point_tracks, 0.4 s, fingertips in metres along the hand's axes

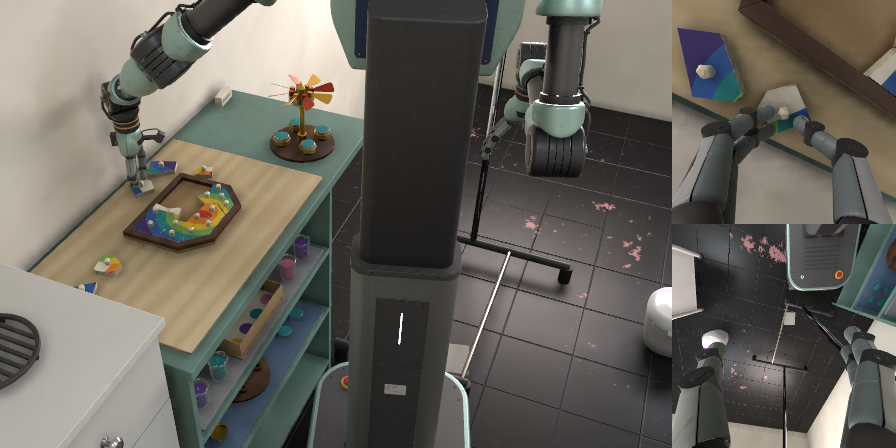R 414 -162 1768, -1 78 63, -100 -7 7, 126, tips 0 -75 146, 12 74 147, -12 74 147. L -484 -110 1890, -1 77 63, 9 63 -77, 20, tips 0 19 146, 12 -18 147, -12 -17 147. Base. Camera 1955, 1 -78 -63
0: (525.3, 106.0, 1.692)
1: (549.2, 153.9, 1.763)
2: (484.3, 150.0, 1.773)
3 thumb: (0.000, -0.075, 0.146)
4 index: (0.012, 0.074, 0.147)
5 middle: (-0.012, 0.074, 0.147)
10: (128.1, 136.3, 1.814)
11: (135.2, 182.7, 1.875)
12: (137.0, 173.2, 1.906)
13 thumb: (0.000, 0.019, 0.146)
14 index: (0.012, -0.018, 0.147)
15 middle: (-0.012, -0.017, 0.147)
base: (0.000, 0.000, 0.000)

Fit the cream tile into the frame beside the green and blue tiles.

0: (525.2, 106.1, 1.692)
1: (549.2, 154.0, 1.763)
2: (484.3, 150.0, 1.773)
10: (128.8, 137.3, 1.817)
11: (135.7, 183.5, 1.878)
12: (137.5, 174.3, 1.907)
13 thumb: (0.000, 0.017, 0.146)
14 index: (0.012, -0.016, 0.147)
15 middle: (-0.012, -0.015, 0.147)
